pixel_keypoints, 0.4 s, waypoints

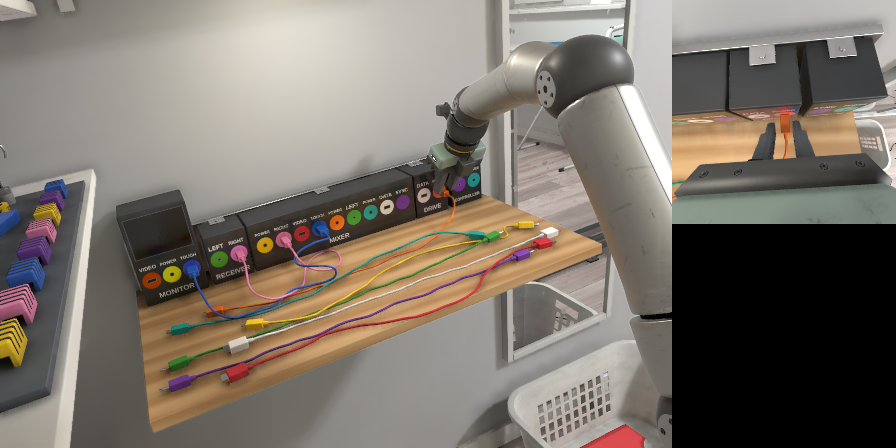R 240 -84 1117, -7 60 80, 91 -29 30, 24. Base. Camera 482, -15 -90 -40

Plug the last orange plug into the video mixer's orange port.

R617383451592451450608442455 B500500500
